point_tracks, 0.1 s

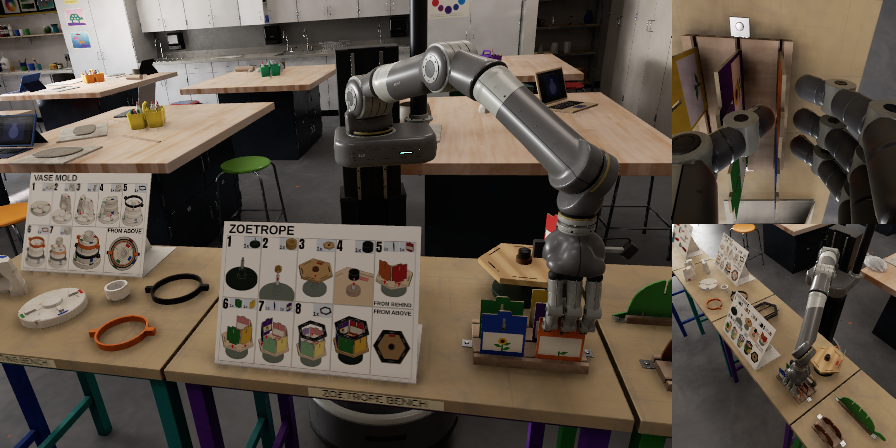R 422 171 912, 6 93 36, -22 37 -90, 15, tips 0 -20 176, 30 18 178, 0 18 178, -30 17 178. Base. Camera 673, -7 -91 -40
0: (570.6, 256.9, 0.869)
1: (561.2, 310.5, 0.928)
2: (565.0, 320.8, 0.896)
3: (0.000, -0.020, 0.176)
4: (0.030, 0.018, 0.178)
5: (0.000, 0.018, 0.178)
6: (-0.030, 0.017, 0.178)
base: (0.000, 0.000, 0.000)

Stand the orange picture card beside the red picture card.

0: (570.3, 258.4, 0.870)
1: (561.1, 312.0, 0.930)
2: (565.0, 322.3, 0.897)
5: (0.000, 0.019, 0.178)
